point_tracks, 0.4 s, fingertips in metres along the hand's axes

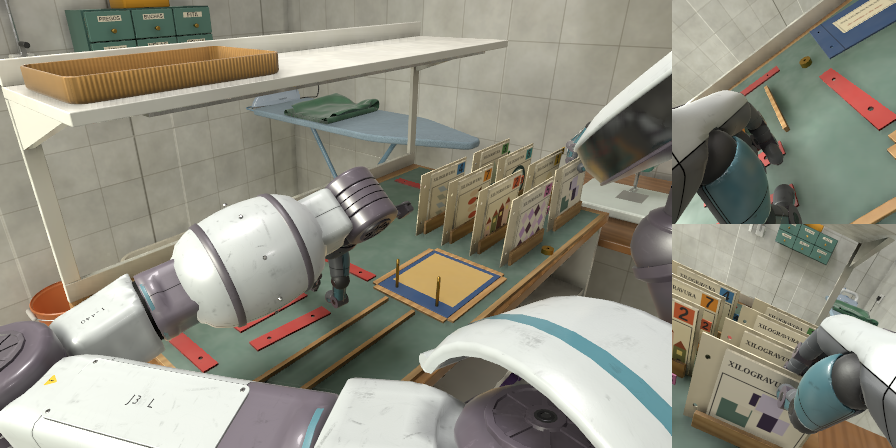R 584 -126 1128, -30 84 46, -68 -52 51, 0, tips 26 69 144, 29 86 156, 7 86 155. L -27 129 857, 1 90 44, 66 32 -67, 14, tips 24 -34 133, 26 -82 135, 8 -55 93. Base. Camera 519, -2 -90 -43
0: (613.9, 121.2, 1.074)
1: (589.0, 171.1, 1.123)
2: (580.9, 167.2, 1.133)
3 thumb: (0.026, 0.069, 0.144)
4 index: (0.029, 0.086, 0.156)
5 middle: (0.007, 0.086, 0.155)
10: (318.2, 235.8, 0.804)
11: (326.2, 299.8, 0.845)
12: (313.9, 291.6, 0.868)
13 thumb: (0.024, -0.034, 0.133)
14 index: (0.026, -0.082, 0.135)
15 middle: (0.008, -0.055, 0.093)
base: (0.000, 0.000, 0.000)

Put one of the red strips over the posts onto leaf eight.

0: (616.6, 109.9, 1.064)
1: (591.9, 161.0, 1.112)
2: (583.7, 157.1, 1.123)
3 thumb: (0.031, 0.093, 0.126)
4 index: (0.029, 0.068, 0.151)
5 middle: (0.007, 0.076, 0.151)
10: (305.6, 242.6, 0.783)
11: (314.3, 307.9, 0.825)
12: (302.2, 299.2, 0.848)
14 index: (0.026, -0.083, 0.135)
15 middle: (0.008, -0.054, 0.093)
